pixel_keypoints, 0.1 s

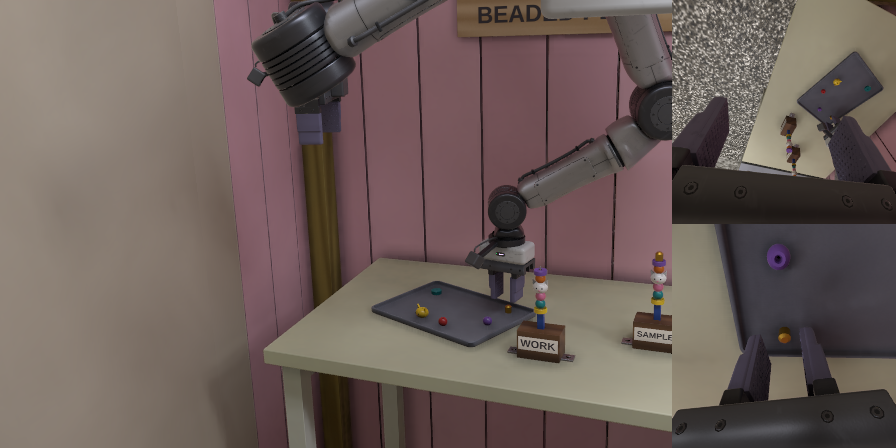R 335 134 1650, 6 96 28, -80 -12 58, 30. L -26 -154 1389, 6 96 28, 28 -29 92, 94. Base. Camera 665, -6 -96 -28

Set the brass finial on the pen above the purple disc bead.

R668519501678608503659603500 L479250500 B500500500
